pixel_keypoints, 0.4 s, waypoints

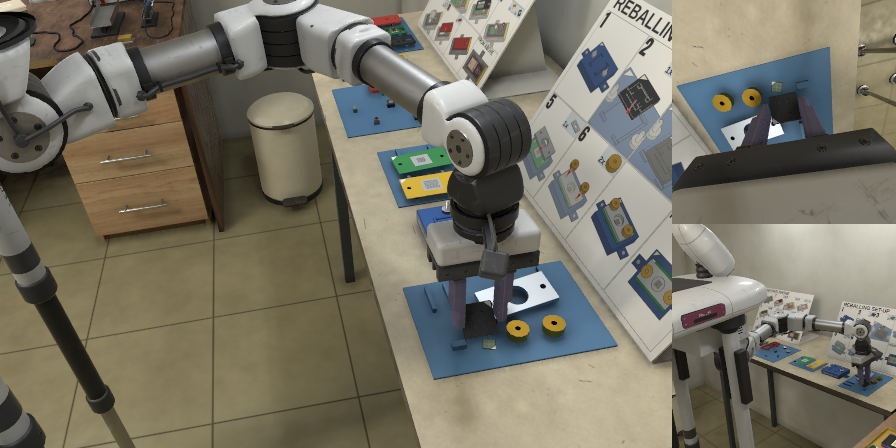R 167 103 728, 9 83 55, -99 15 -7, 39. Base. Camera 574, -9 -79 -61

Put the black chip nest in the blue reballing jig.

R644506504662628503620639504 B501500500
